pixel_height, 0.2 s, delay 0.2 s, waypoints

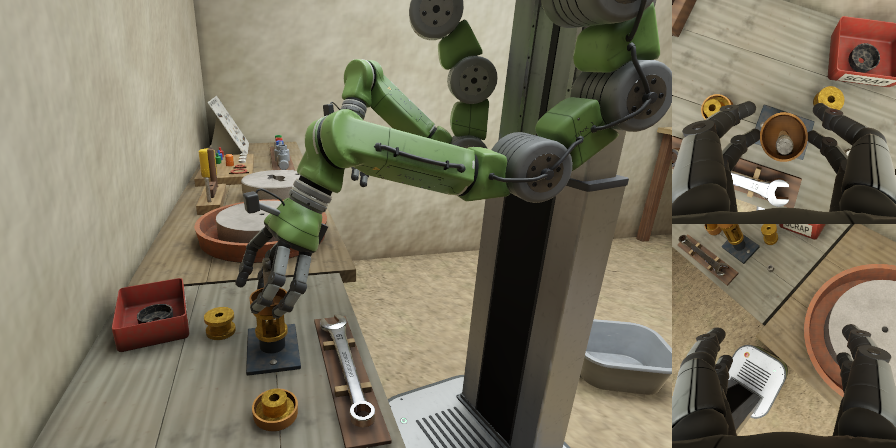R -9 241 937, -29 82 -49, -78 9 62, 126, tips 18 -74 147, 18 74 147, -18 74 147, -18 -74 147. L -116 321 552, -47 85 -24, -46 0 89, 63, tips 18 40 146, 18 -39 146, -18 -36 146, -18 36 146. Base. Camera 425, 0 36 93, 100 1 0

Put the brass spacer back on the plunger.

R332175185500500500500 L259288112500500500501t500500500i500499500m500496500r500503501 B500500500
